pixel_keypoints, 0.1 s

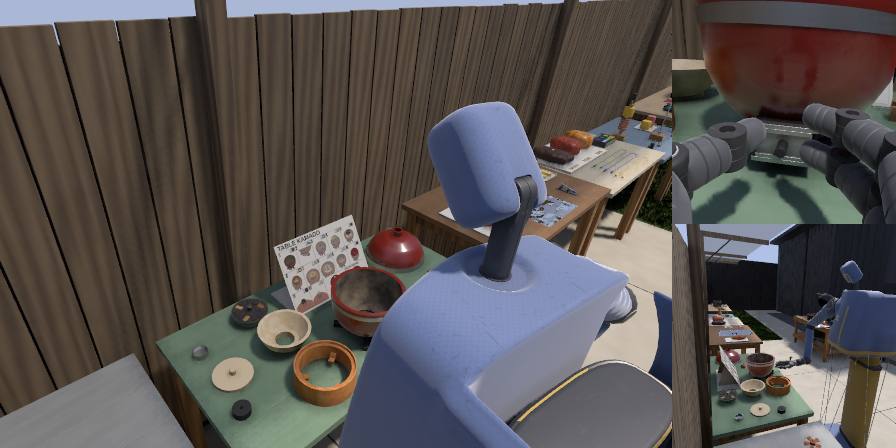R 248 410 1537, -76 -35 55, 65 -37 66, 26, tips 0 -25 176, 15 23 178, -15 23 178. Base. Camera 1211, 3 -86 -51

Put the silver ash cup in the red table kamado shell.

R599682485562667476575646494t500476500i500525500m500524500 B500500500
